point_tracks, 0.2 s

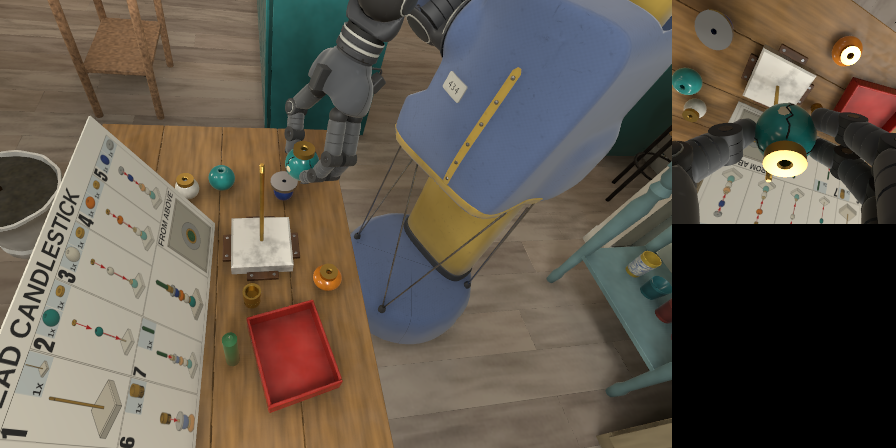R -50 -106 617, -43 68 59, 54 72 -44, 46, tips 0 -35 176, 15 33 177, -15 34 178. Camera 663, 16 -60 -79
0: (335.9, 91.0, 0.546)
1: (293.8, 144.4, 0.632)
2: (314.4, 170.6, 0.603)
3: (0.000, -0.035, 0.176)
4: (0.015, 0.033, 0.177)
5: (-0.015, 0.034, 0.178)

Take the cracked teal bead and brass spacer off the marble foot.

0: (349.1, 116.5, 0.594)
1: (310.8, 165.6, 0.677)
2: (326.2, 185.1, 0.654)
3: (0.000, -0.024, 0.174)
4: (0.015, 0.024, 0.175)
5: (-0.015, 0.024, 0.176)
